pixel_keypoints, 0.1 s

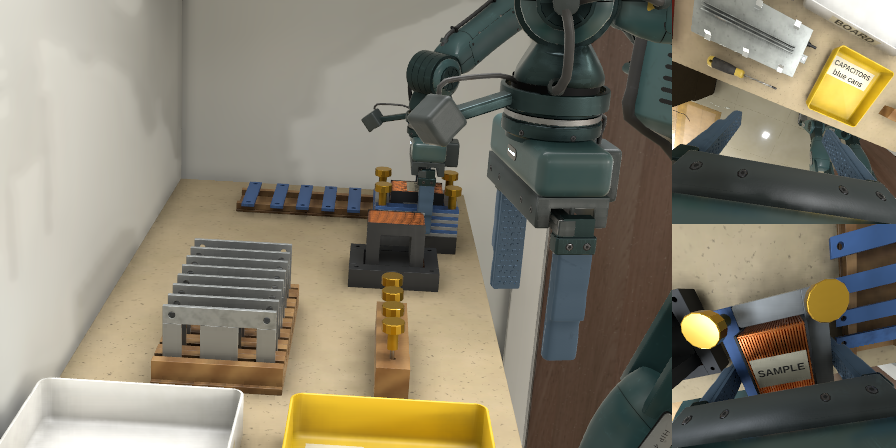R 128 -16 1656, -5 95 32, 4 -32 95, 100. L 133 54 763, -5 95 32, -14 -32 94, 110. Base. Camera 553, 5 -95 -32

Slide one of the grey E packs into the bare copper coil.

R591364499586498503583465495 L711362500 B500500500
